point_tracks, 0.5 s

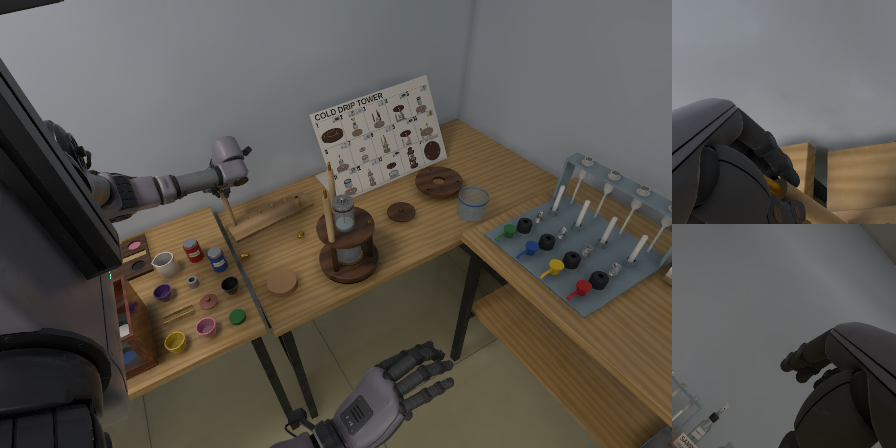R 121 237 588, 84 7 53, 26 -92 -30, 96, tips 15 -12 123, 26 105 124, 5 106 125, -16 106 122, -40 102 103. L -362 -98 1274, 9 72 69, 85 31 -43, 10, tips 16 -35 124, 22 -60 125, 5 -60 125, -11 -40 62, -27 -38 57. Base. Camera 925, -10 -72 -69
0: (350.3, 396.6, 0.524)
1: (404.7, 413.4, 0.605)
2: (430.3, 351.1, 0.570)
3: (0.015, -0.012, 0.123)
4: (0.026, 0.105, 0.124)
5: (0.005, 0.106, 0.125)
6: (-0.016, 0.106, 0.122)
7: (-0.040, 0.102, 0.103)
10: (210.8, 161.6, 1.191)
11: (225.5, 193.8, 1.267)
12: (218.8, 191.2, 1.280)
13: (0.016, -0.035, 0.124)
14: (0.022, -0.060, 0.125)
15: (0.005, -0.060, 0.125)
16: (-0.011, -0.040, 0.062)
17: (-0.027, -0.038, 0.057)
base: (0.000, 0.000, 0.000)

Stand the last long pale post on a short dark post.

0: (350.4, 396.4, 0.524)
1: (404.6, 413.1, 0.605)
2: (430.4, 351.0, 0.570)
10: (209.9, 156.4, 1.179)
11: (223.7, 188.7, 1.258)
12: (219.2, 187.0, 1.267)
13: (0.017, -0.054, 0.117)
14: (0.021, -0.050, 0.121)
15: (0.005, -0.049, 0.120)
16: (-0.011, -0.041, 0.058)
17: (-0.027, -0.039, 0.053)
